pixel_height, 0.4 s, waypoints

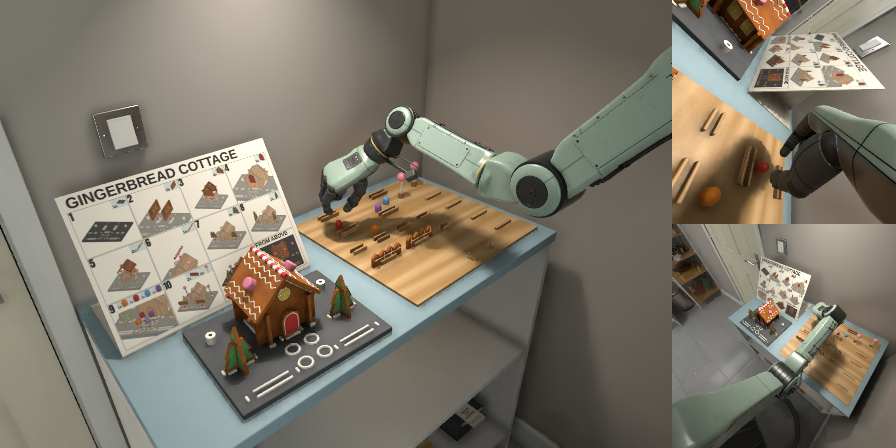R -14 564 1054, -19 92 35, -93 -6 -35, 13, tips 20 33 148, 20 79 150, 8 52 90, -13 49 79. Camera 631, -2 50 87, 100 4 0

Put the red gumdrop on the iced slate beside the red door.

R337220031501501501499t500500500i500500500m500500500r500500499
